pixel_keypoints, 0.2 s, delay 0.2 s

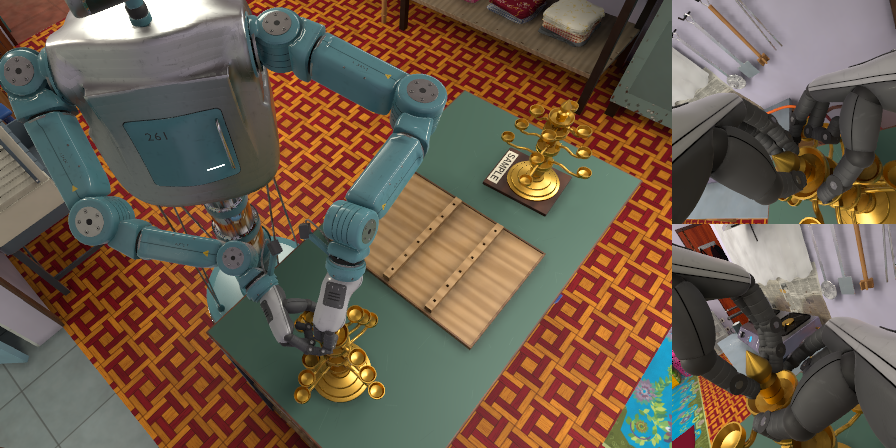R -15 204 900, 92 29 24, -13 84 -53, 34, tips 15 13 124, 14 78 125, 6 45 62. L -7 188 878, 6 53 84, 27 -82 50, 16, tips 15 -31 124, 24 -62 125, 7 -63 125. Base. Camera 1939, -7 -54 -84

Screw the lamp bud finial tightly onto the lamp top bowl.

R430637500493647495490676504t502528494i503472493m500500500 L491615507498647501495661511t502478493i499509497m498512496 B500500500
